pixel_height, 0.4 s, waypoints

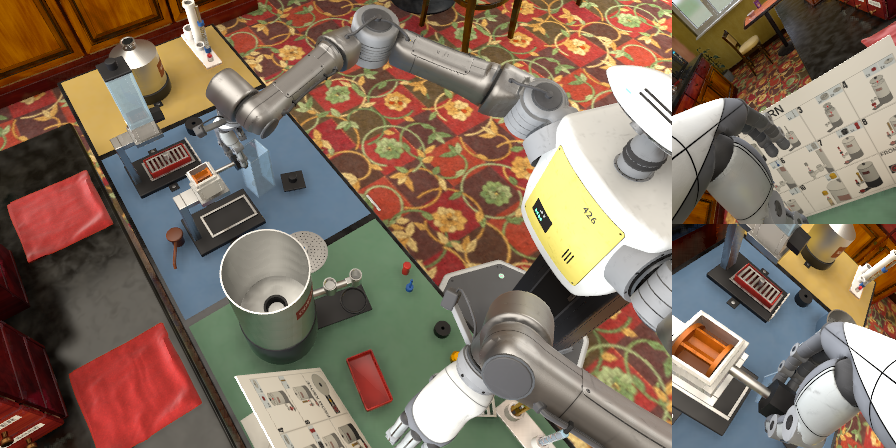R -231 868 725, 21 95 -23, -53 31 79, 30, tips 15 27 134, 26 74 135, 7 74 135, -11 47 60. L 123 741 125, 0 100 0, 73 0 69, 72, tips 11 -7 134, 25 -95 135, 7 -95 135, -11 -43 71. Base. Camera 1076, 0 85 53, 100 0 0

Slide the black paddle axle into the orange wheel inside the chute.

R219166209502500496485t500521494i499490498m500490497r500500500 L419418334500500500499t500500500i500500500m500500500r500500500 B500500500
